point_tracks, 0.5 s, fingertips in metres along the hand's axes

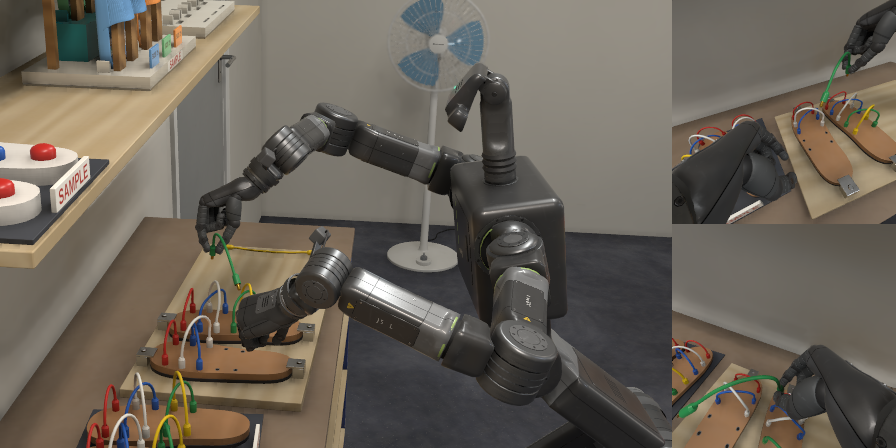R -224 41 1765, -14 99 -2, -99 -14 7, 0, tips 15 37 124, 16 58 125, 7 45 63, -10 42 56, -22 42 51. L -116 187 1583, 2 65 76, 99 7 -8, 10, tips 15 -30 124, 15 -65 125, 6 -43 74, -10 -41 66, -21 -39 59. Base. Camera 911, 3 -93 -37
0: (222.5, 180.7, 1.767)
1: (218.3, 246.1, 1.764)
2: (207.7, 244.5, 1.765)
3 thumb: (0.015, 0.037, 0.124)
4 index: (0.016, 0.058, 0.125)
5 middle: (0.007, 0.045, 0.063)
6 ring: (-0.010, 0.042, 0.056)
7 little: (-0.022, 0.042, 0.051)
10: (259.0, 293.4, 1.492)
11: (273.7, 337.3, 1.582)
12: (256.0, 335.9, 1.585)
13 thumb: (0.015, -0.030, 0.124)
14 index: (0.015, -0.065, 0.125)
15 middle: (0.006, -0.043, 0.074)
16 ring: (-0.010, -0.041, 0.066)
17 little: (-0.021, -0.039, 0.059)
base: (0.000, 0.000, 0.000)

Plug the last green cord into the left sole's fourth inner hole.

0: (227.6, 222.4, 1.742)
1: (224.4, 288.9, 1.728)
2: (213.7, 287.6, 1.732)
3 thumb: (0.017, 0.056, 0.116)
4 index: (0.019, 0.040, 0.117)
5 middle: (0.007, 0.044, 0.064)
7 little: (-0.021, 0.041, 0.051)
10: (259.1, 293.5, 1.492)
11: (273.6, 337.3, 1.583)
12: (256.0, 335.9, 1.585)
13 thumb: (0.015, -0.029, 0.124)
